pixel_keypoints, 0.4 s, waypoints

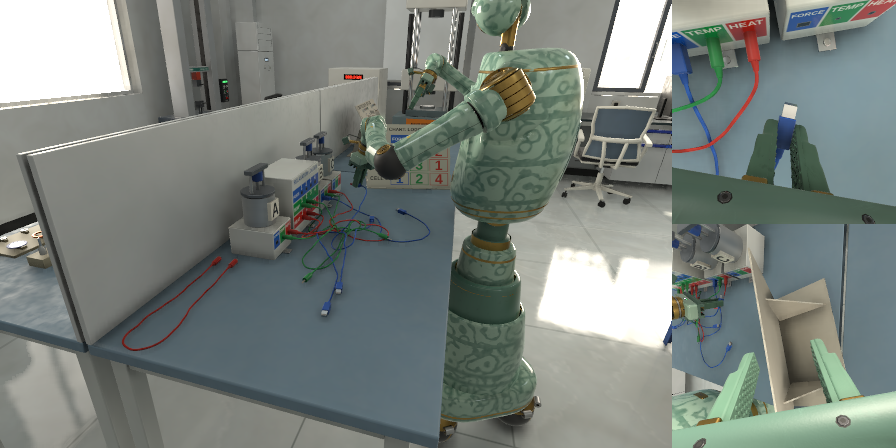R 331 -518 1658, -51 86 -9, 0 10 99, 50. L 78 -147 1380, -22 79 56, 65 -31 69, 14. Base. Camera 499, 1 -92 -40

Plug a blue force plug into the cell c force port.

R589285500577314500574324500 L527390538517434527516436532 B500500500
